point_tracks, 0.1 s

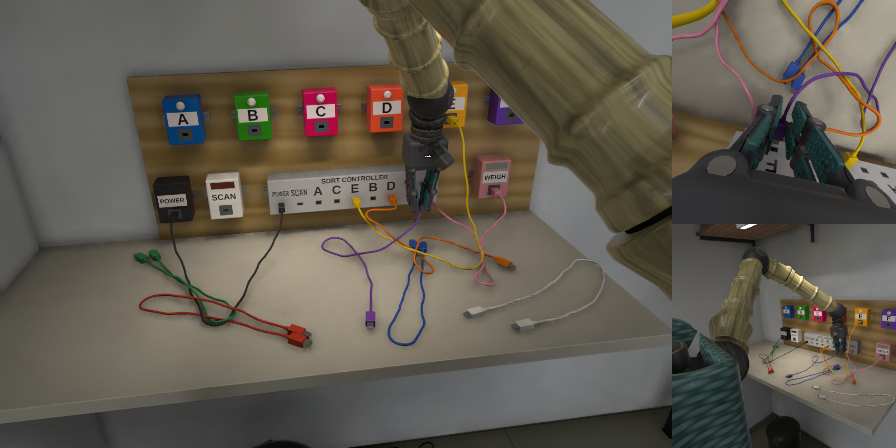R 179 -53 1048, 1 83 56, -99 8 -11, 16. Base. Camera 527, -3 -90 -44
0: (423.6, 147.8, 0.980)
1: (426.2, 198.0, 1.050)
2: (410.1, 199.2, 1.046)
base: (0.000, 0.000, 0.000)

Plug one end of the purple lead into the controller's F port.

0: (423.1, 149.1, 0.986)
1: (422.2, 199.2, 1.054)
2: (413.2, 199.9, 1.052)
